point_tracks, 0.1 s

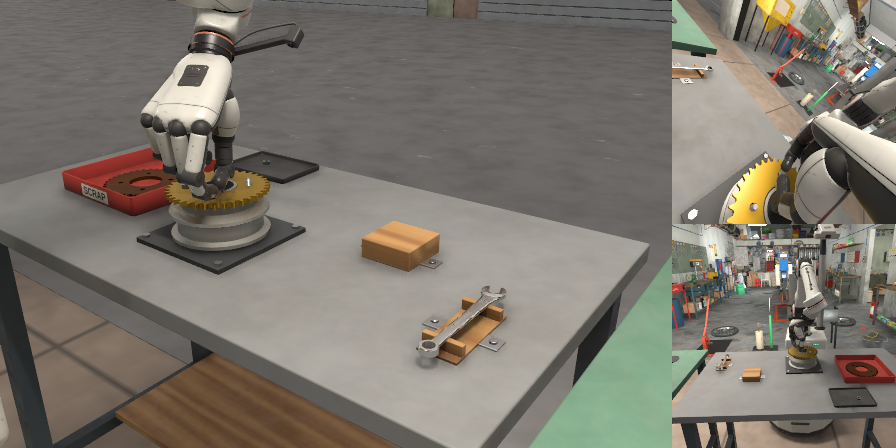R -173 -39 931, 3 92 39, -28 38 -88, 0, tips 24 51 154, 26 79 157, 9 64 89, -14 60 80, -31 59 72. Base. Camera 409, -1 -92 -39
0: (203.0, 110.9, 0.885)
1: (215.1, 192.7, 0.940)
2: (208.8, 197.6, 0.923)
3: (0.024, 0.051, 0.154)
4: (0.026, 0.079, 0.157)
5: (0.009, 0.064, 0.089)
6: (-0.014, 0.060, 0.080)
7: (-0.031, 0.059, 0.072)
base: (0.000, 0.000, 0.000)

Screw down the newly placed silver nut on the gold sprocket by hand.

0: (204.6, 113.3, 0.888)
1: (218.5, 195.2, 0.941)
2: (206.8, 199.1, 0.928)
3: (0.025, 0.056, 0.153)
4: (0.027, 0.072, 0.154)
6: (-0.014, 0.060, 0.079)
7: (-0.030, 0.059, 0.073)
